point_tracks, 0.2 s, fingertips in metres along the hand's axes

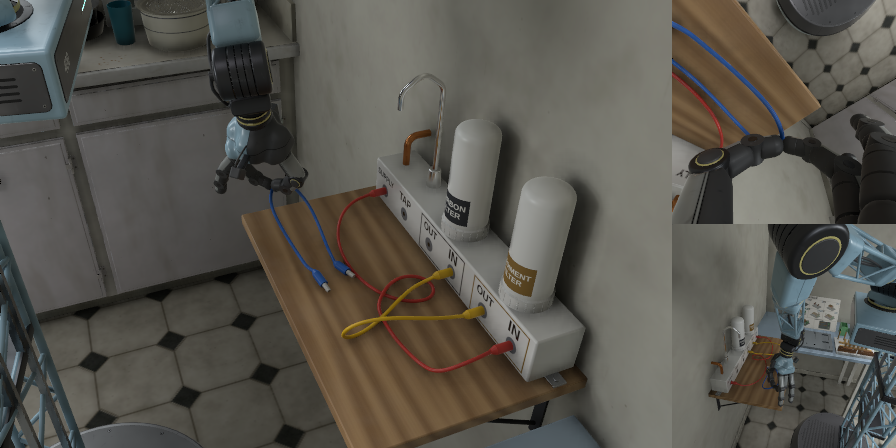R -119 -71 1240, 8 59 80, -92 -26 29, 0, tips 0 -13 160, 30 95 176, 0 7 163, -30 94 177. Camera 1649, 0 -80 -60
0: (259.9, 140.6, 1.144)
1: (275.9, 186.2, 1.237)
2: (266.4, 183.6, 1.243)
3 thumb: (0.000, -0.013, 0.160)
4 index: (0.030, 0.095, 0.176)
5 middle: (0.000, 0.007, 0.163)
6 ring: (-0.030, 0.094, 0.177)

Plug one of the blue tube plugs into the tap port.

0: (257.8, 152.7, 1.174)
1: (272.6, 197.5, 1.266)
2: (262.9, 195.0, 1.272)
3 thumb: (0.000, 0.013, 0.139)
4 index: (0.030, 0.094, 0.176)
5 middle: (0.000, -0.033, 0.125)
